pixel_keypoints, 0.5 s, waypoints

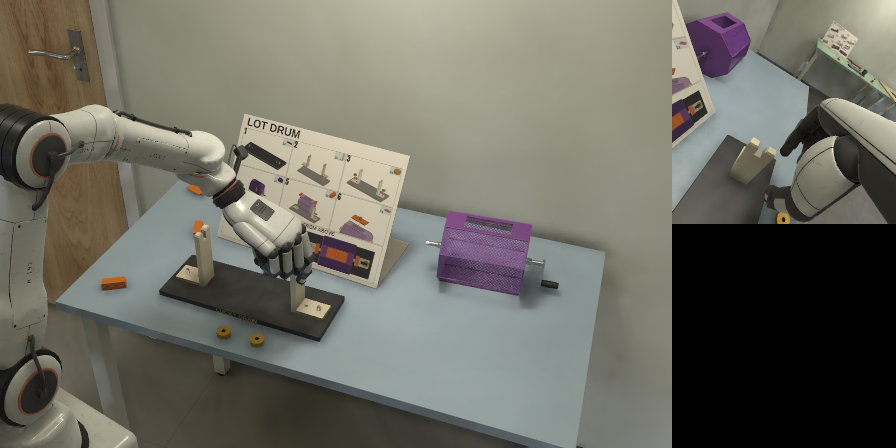R -103 96 1556, 8 78 62, 90 21 -38, 32, tips 21 30 177, 22 103 178, 9 63 103, -14 57 91, -31 56 82. Base. Camera 1116, 1 -82 -58

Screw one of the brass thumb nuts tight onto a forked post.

R408595481407642493433653493t500499500i500501500m500500502r500500502l501499502 B500500500
